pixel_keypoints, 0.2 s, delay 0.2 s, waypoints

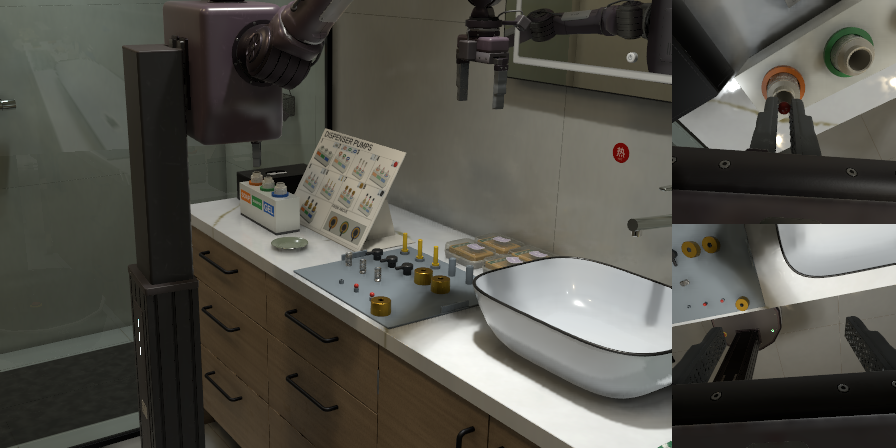R 283 -247 1658, 0 96 29, 44 26 -86, 110. L -242 -189 2582, 0 96 29, -8 29 -95, 10. Base. Camera 746, 0 -96 -29

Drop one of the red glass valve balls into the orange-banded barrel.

R645219500623306500661319500 L420354501420412503422410499 B500500500
